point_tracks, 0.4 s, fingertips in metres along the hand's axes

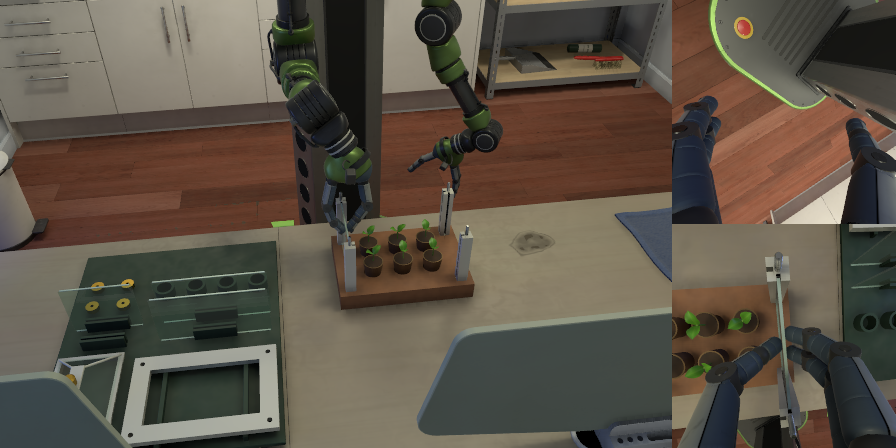R 18 0 1188, -4 95 31, -99 0 -14, 1, tips 0 -10 146, 12 8 146, -12 8 147. L 297 -134 1866, -29 65 70, -87 -48 9, 126, tips 0 75 145, 12 -74 147, -12 -74 147. Base. Camera 1640, -3 -78 -63
0: (347.2, 162.6, 1.150)
1: (349.6, 223.1, 1.189)
2: (339.0, 223.1, 1.186)
3 thumb: (0.000, -0.010, 0.146)
4 index: (0.012, 0.008, 0.146)
5 middle: (-0.012, 0.008, 0.147)
10: (448.7, 150.0, 1.782)
11: (411.2, 167.5, 1.873)
12: (453.6, 190.4, 1.859)
13 thumb: (0.000, 0.075, 0.145)
14 index: (0.012, -0.074, 0.147)
15 middle: (-0.012, -0.074, 0.147)
base: (0.000, 0.000, 0.000)

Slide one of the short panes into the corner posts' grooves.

0: (347.2, 162.9, 1.150)
1: (353.2, 223.3, 1.191)
2: (335.2, 223.4, 1.186)
3 thumb: (0.000, -0.017, 0.146)
4 index: (0.012, 0.015, 0.146)
5 middle: (-0.012, 0.016, 0.147)
